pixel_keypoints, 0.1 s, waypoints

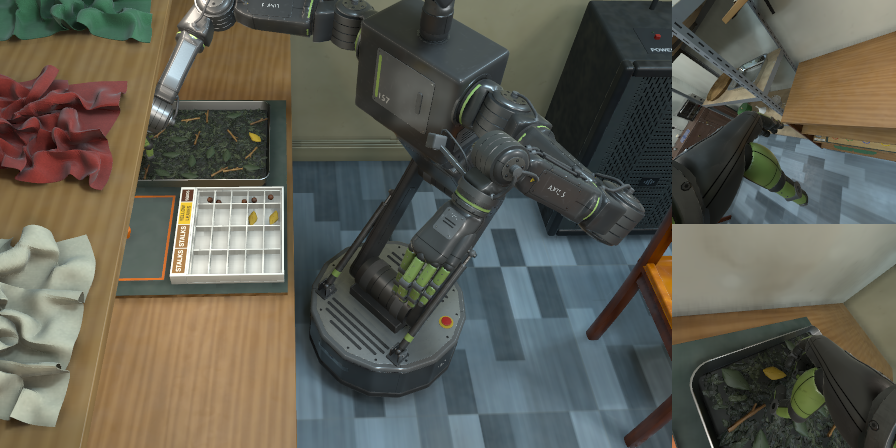R -491 -188 1672, -6 63 77, -59 -65 48, 17, tips 17 24 106, 17 70 108, 6 43 74, -10 41 66, -22 39 59. L 142 75 1050, -4 64 77, 72 -51 47, 96, tips 15 12 123, 21 -106 124, 4 -106 125, -13 -107 122, -28 -104 102. Base. Camera 1231, 5 -64 -77

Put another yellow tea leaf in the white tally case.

R297342506310402506300388506t500500500i500500500m500500500r499500499l500500500 L599497500 B501500500
